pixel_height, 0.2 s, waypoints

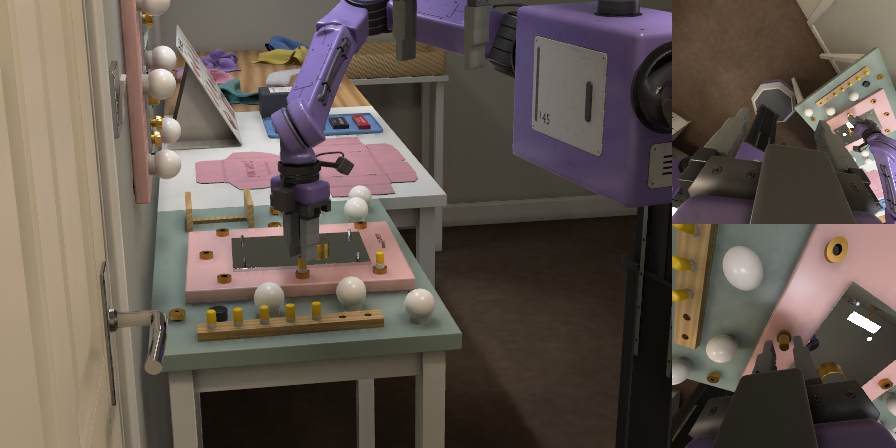R -69 590 1674, 0 100 0, -70 0 71, 27. L 121 208 1298, 0 100 0, -73 0 68, 94. Base. Camera 662, -1 31 95, 100 2 0

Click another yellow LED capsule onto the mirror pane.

R285228132500500499504 L439053453 B500500499
